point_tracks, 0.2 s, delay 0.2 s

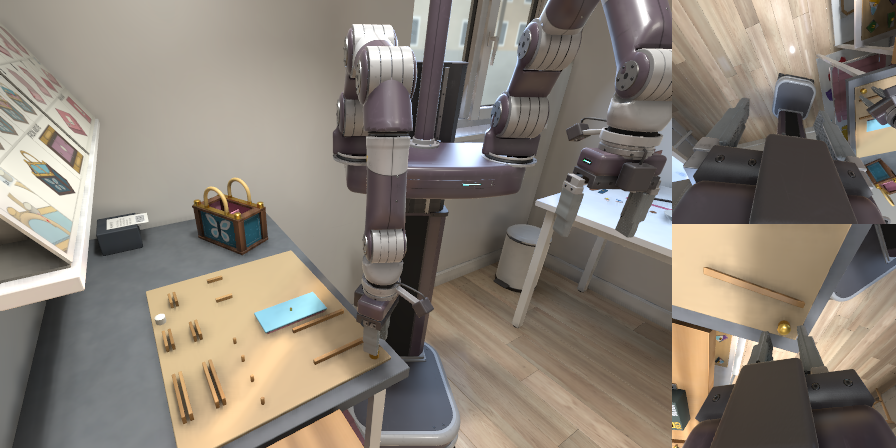R 80 233 707, -2 89 45, 49 -39 78, 37. L 414 5 564, -1 89 45, -100 -1 -2, 94. Base. Camera 578, 1 -89 -45
0: (379.0, 290.8, 0.653)
1: (368.9, 348.4, 0.685)
2: (380.3, 330.0, 0.730)
10: (622.2, 152.4, 0.510)
11: (558.3, 225.6, 0.563)
12: (628.5, 226.1, 0.565)
base: (0.000, 0.000, 0.000)

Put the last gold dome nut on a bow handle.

0: (378.2, 296.7, 0.660)
1: (368.2, 353.6, 0.691)
2: (379.6, 334.9, 0.737)
10: (622.2, 152.4, 0.510)
11: (558.3, 225.7, 0.563)
12: (628.5, 226.1, 0.565)
